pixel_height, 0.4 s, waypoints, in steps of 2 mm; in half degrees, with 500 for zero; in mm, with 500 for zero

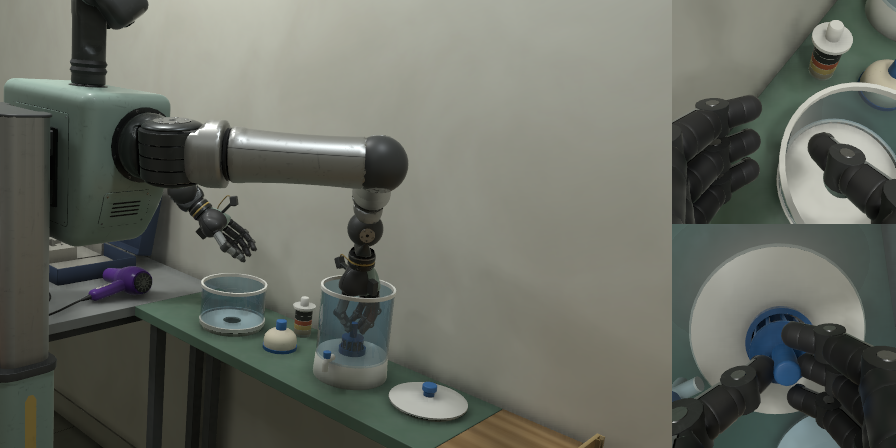R 94 584 1572, 0 99 17, 81 -10 58, 12, tips 0 -14 145, 23 8 145, 0 15 147, -23 8 145. L -199 534 1893, 75 64 -16, -22 1 -98, 29, tips 0 24 145, 23 -23 146, 0 -23 146, -23 -23 146. Camera 1506, 2 22 97, 100 -9 0

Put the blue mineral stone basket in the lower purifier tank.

R353323461500500500504t500498500i500502500m500502500r500502500 L242253486500500500501t500501500i500500500m500500500r500500500
